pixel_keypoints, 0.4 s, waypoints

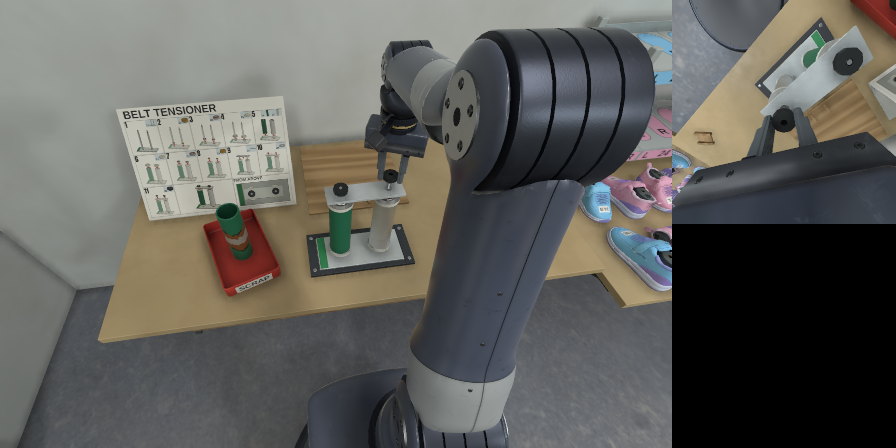R 113 -102 681, 1 63 77, -96 -21 19, 30. Base. Head -8 51. Camera 729, 0 -63 -78

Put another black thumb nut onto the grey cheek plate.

R561353506562431506544425504 B500500500 E499500
